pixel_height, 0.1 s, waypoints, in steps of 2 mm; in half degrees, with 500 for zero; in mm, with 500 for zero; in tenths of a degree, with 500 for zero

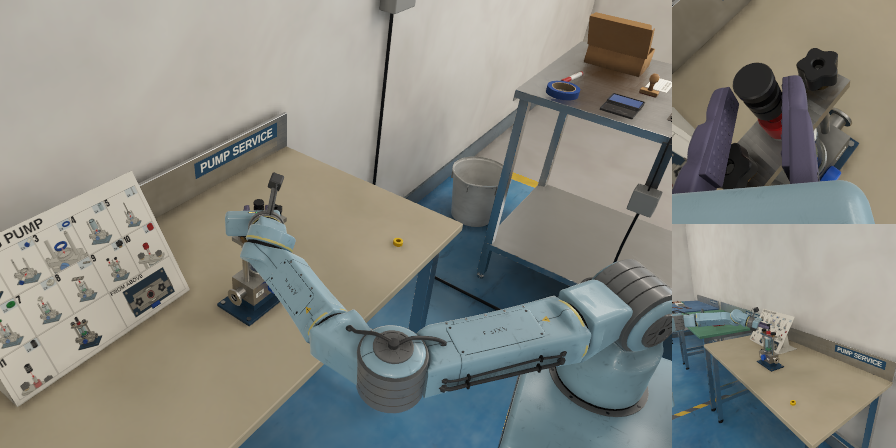R -110 719 1014, -12 26 96, 99 1 13, 31. Base. Camera 1752, 3 59 80, 100 -5 0

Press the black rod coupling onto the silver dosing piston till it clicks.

R264208520500500499500 B500500500
